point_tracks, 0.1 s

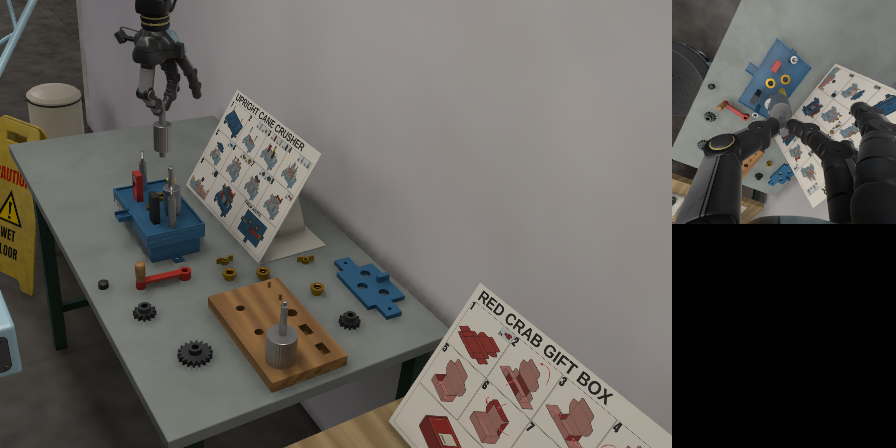R -390 -271 1591, -7 82 57, 40 -50 76, 6, tips 0 -17 175, 30 95 176, 0 13 177, -30 95 176. Base. Camera 973, 10 -85 -52
0: (156.8, 51.0, 1.522)
1: (157.4, 104.4, 1.581)
2: (164.3, 100.0, 1.601)
3: (0.000, -0.017, 0.175)
4: (0.030, 0.095, 0.176)
5: (0.000, 0.013, 0.177)
6: (-0.030, 0.095, 0.176)
base: (0.000, 0.000, 0.000)

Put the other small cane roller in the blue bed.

0: (152.4, 64.3, 1.558)
1: (154.0, 115.3, 1.620)
2: (159.2, 111.9, 1.635)
3: (0.000, 0.006, 0.164)
4: (0.030, 0.096, 0.176)
5: (0.000, -0.021, 0.158)
6: (-0.030, 0.095, 0.177)
